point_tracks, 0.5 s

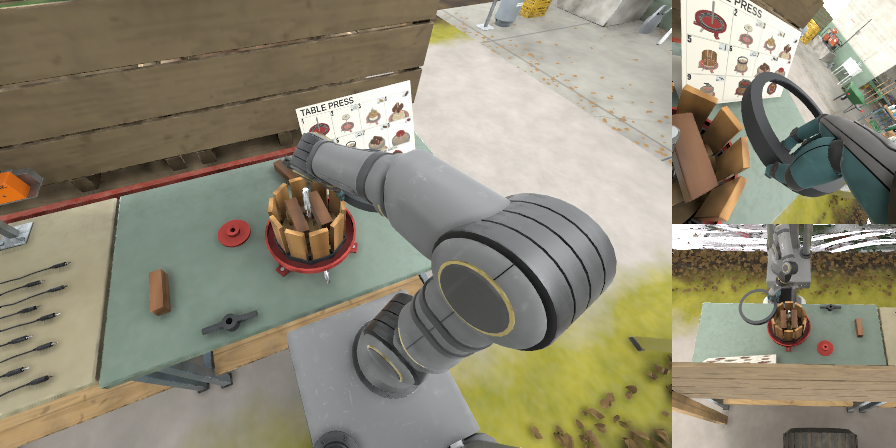R 21 -66 631, -3 58 82, 67 -59 45, 0, tips 16 33 104, 18 47 101, 3 43 99. Base. Camera 747, 0 -57 -82
0: (347.5, 154.6, 0.533)
1: (341.0, 197.2, 0.627)
2: (346.6, 192.5, 0.636)
3: (0.016, 0.033, 0.104)
4: (0.018, 0.047, 0.101)
5: (0.003, 0.043, 0.099)
base: (0.000, 0.000, 0.000)

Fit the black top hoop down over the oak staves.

0: (291.2, 156.4, 0.492)
1: (293.9, 202.0, 0.585)
2: (299.3, 196.1, 0.595)
3: (0.019, 0.064, 0.086)
4: (0.017, 0.031, 0.093)
5: (0.006, 0.029, 0.088)
